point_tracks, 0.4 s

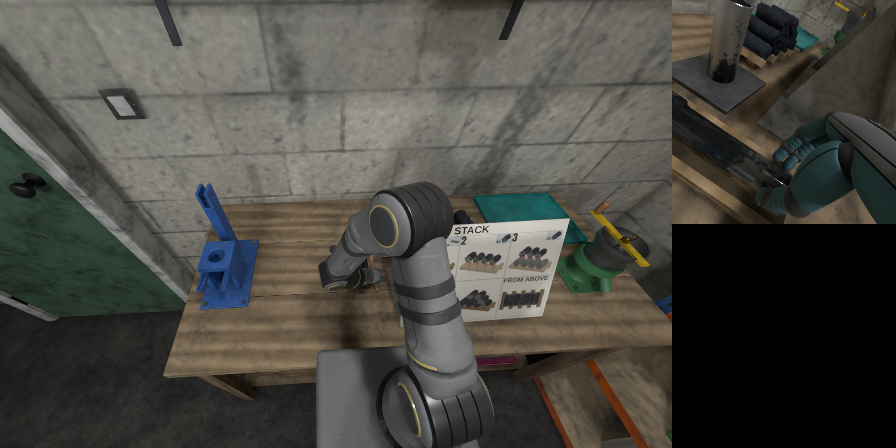R 94 167 800, -2 36 93, 100 -6 5, 30, tips 13 18 105, 17 60 106, 3 60 106. Base. Head -3 50. Camera 761, 0 -64 -77
0: (371.9, 269.9, 0.689)
1: (357.7, 278.1, 0.799)
2: (373.8, 276.9, 0.802)
3: (0.013, 0.018, 0.105)
4: (0.017, 0.060, 0.106)
5: (0.003, 0.060, 0.106)
base: (0.000, 0.000, 0.000)
head: (-0.051, 0.872)

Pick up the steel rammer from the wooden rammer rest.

0: (371.4, 272.9, 0.701)
1: (357.4, 280.5, 0.811)
2: (373.3, 279.4, 0.814)
3: (0.012, 0.018, 0.105)
head: (-0.050, 0.871)
